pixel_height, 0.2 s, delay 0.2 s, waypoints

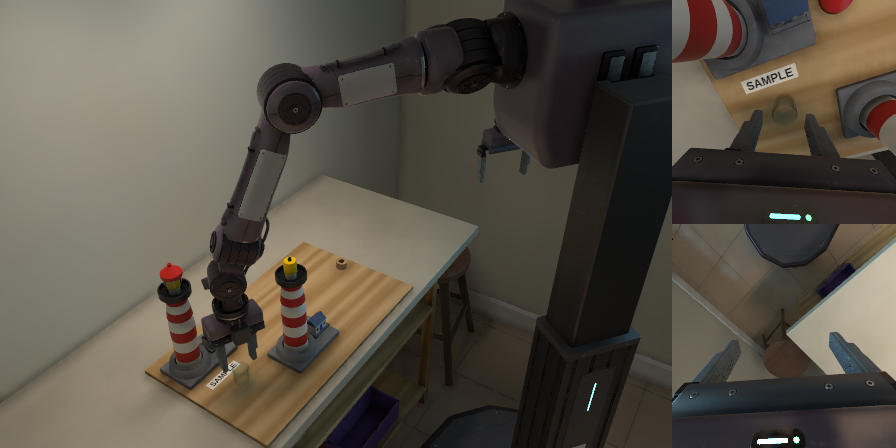R 402 807 1407, 0 100 0, -96 0 -30, 110. L -217 946 917, 0 100 0, 85 1 52, 52. Base. Camera 1021, -1 56 83, 100 2 0

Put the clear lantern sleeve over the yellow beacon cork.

R501172213500500500500 L239369043 B500500500
